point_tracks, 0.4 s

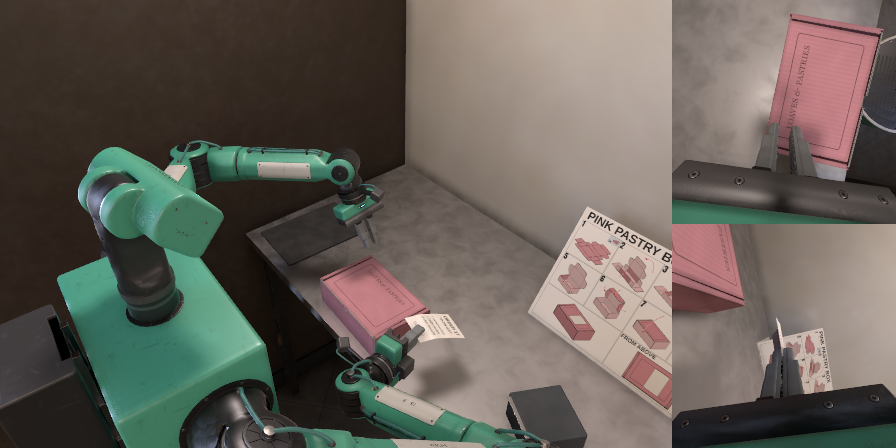R 174 231 1211, 65 -44 62, 1 -81 -58, 0. L 86 42 1417, 33 85 42, -81 48 -33, 13. Base. Camera 1083, -7 -79 -61
0: (382.8, 364.7, 1.137)
1: (416.3, 334.7, 1.217)
2: (417.2, 328.1, 1.205)
10: (354.2, 198.0, 1.366)
11: (364.1, 243.0, 1.411)
12: (374.8, 236.4, 1.422)
base: (0.000, 0.000, 0.000)

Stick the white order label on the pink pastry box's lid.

0: (354.3, 338.2, 1.199)
1: (383.7, 309.7, 1.286)
2: (384.2, 303.1, 1.275)
